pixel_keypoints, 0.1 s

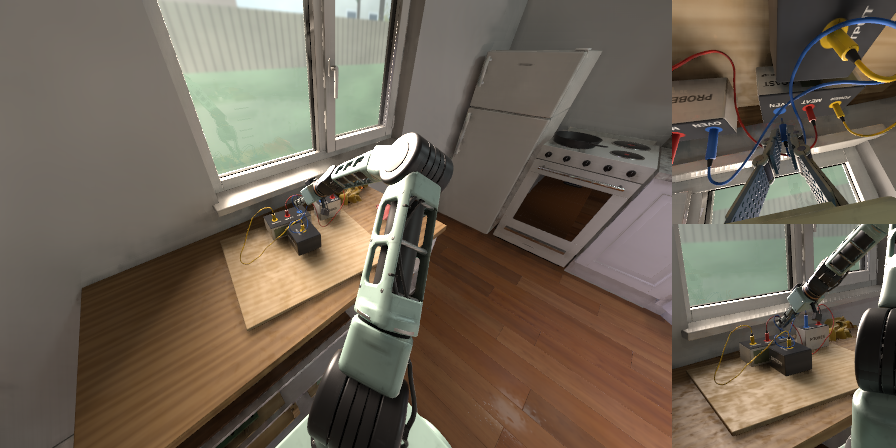R -149 -91 938, -53 18 83, -70 46 -55, 12. Base. Camera 640, 0 -79 -62

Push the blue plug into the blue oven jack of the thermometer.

R476455501466465498462469505 B500500500
